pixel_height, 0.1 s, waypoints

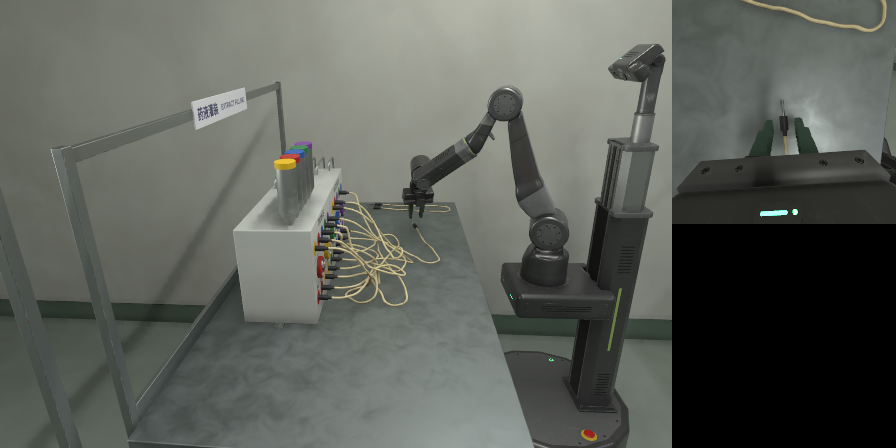R 285 629 1719, -2 93 37, 100 -1 7, 30. Base. Camera 686, -2 36 93, 100 5 0

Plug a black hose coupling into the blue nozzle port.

R414222022528498503500 B500500500
